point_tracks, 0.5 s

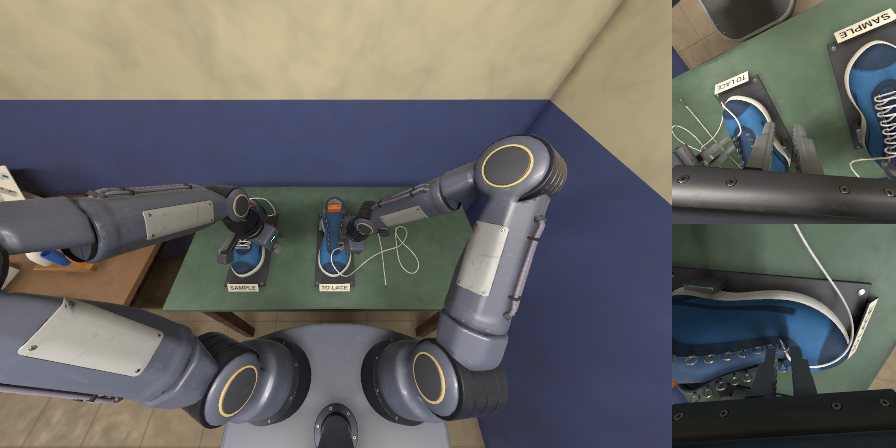R 24 73 774, -29 40 87, 11 92 -39, 14. L -175 63 626, 17 46 87, -88 -33 35, 20. Base. Head 0 54. Camera 803, 0 -59 -81
0: (354.5, 231.3, 0.670)
1: (341.2, 239.5, 0.781)
2: (342.4, 248.8, 0.768)
10: (250.8, 226.5, 0.521)
11: (266.8, 243.1, 0.633)
12: (277.8, 248.3, 0.619)
base: (0.000, 0.000, 0.000)
head: (0.000, 0.942)

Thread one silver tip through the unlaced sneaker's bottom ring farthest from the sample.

0: (356.0, 235.9, 0.666)
1: (344.9, 240.1, 0.782)
2: (345.4, 249.7, 0.771)
10: (250.7, 226.4, 0.522)
11: (266.7, 243.0, 0.633)
12: (277.7, 248.2, 0.619)
